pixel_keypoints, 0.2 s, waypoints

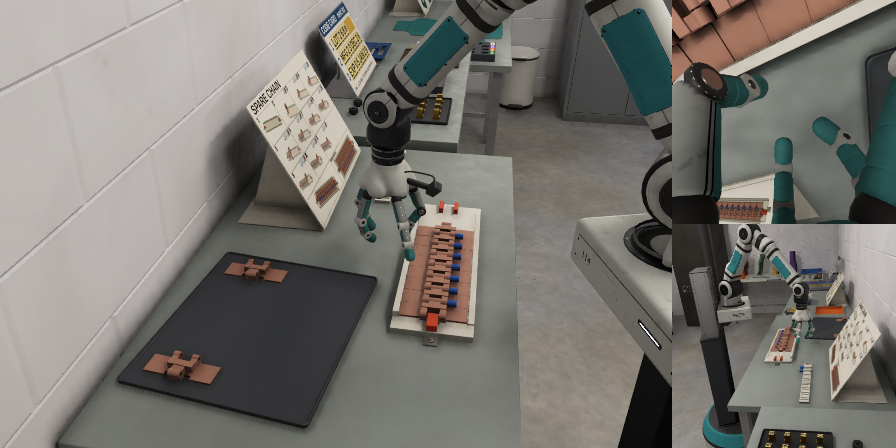R 97 10 1269, 3 85 52, -100 1 3, 53, tips 0 -34 146, 112 -37 130, 21 28 146, -21 28 147, -113 -37 129. Base. Camera 703, -2 -87 -50

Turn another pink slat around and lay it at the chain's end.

R529428492545506502513517484t500500500i500500500m500500500r500500500l499500501 B500500500
